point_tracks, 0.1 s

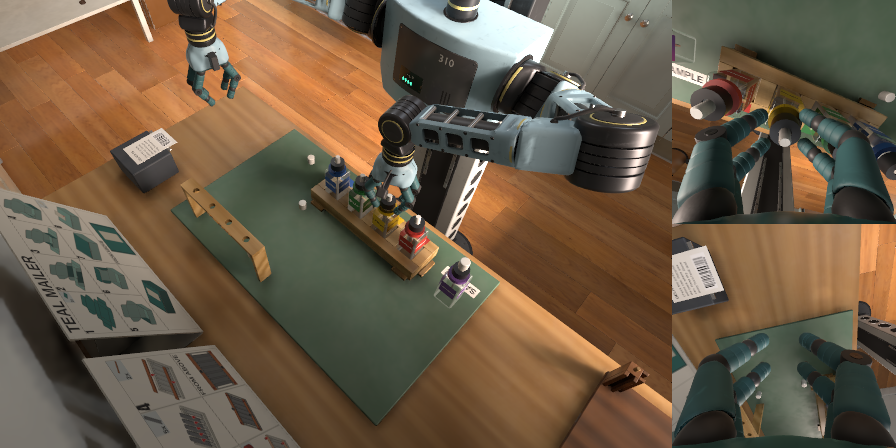R -278 -308 977, 0 56 83, 84 -44 31, 30, tips 18 -23 131, 19 23 131, -19 23 131, -19 -23 131. L 115 -53 898, 0 56 83, -91 -34 23, 32, tips 19 24 131, 19 -24 131, -19 -24 131, -19 24 131. Base. Camera 1659, 1 -56 -83
0: (203.2, 44.6, 0.878)
1: (206.5, 95.3, 0.970)
2: (226.3, 87.9, 0.985)
3: (0.018, -0.023, 0.131)
4: (0.019, 0.023, 0.131)
5: (-0.019, 0.023, 0.131)
6: (-0.019, -0.023, 0.131)
10: (395.4, 160.3, 0.799)
11: (377.4, 194.7, 0.904)
12: (399.9, 202.4, 0.892)
13: (0.019, 0.024, 0.131)
14: (0.019, -0.024, 0.131)
15: (-0.019, -0.024, 0.131)
16: (-0.019, 0.024, 0.131)
base: (0.000, 0.000, 0.000)

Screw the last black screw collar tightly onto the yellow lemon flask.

0: (203.3, 44.7, 0.878)
1: (206.5, 95.4, 0.969)
2: (226.4, 87.9, 0.985)
4: (0.019, 0.024, 0.131)
10: (395.1, 160.2, 0.800)
11: (379.7, 200.5, 0.896)
12: (397.1, 196.9, 0.901)
13: (0.019, 0.017, 0.129)
14: (0.019, -0.013, 0.128)
15: (-0.019, -0.014, 0.128)
16: (-0.019, 0.014, 0.128)
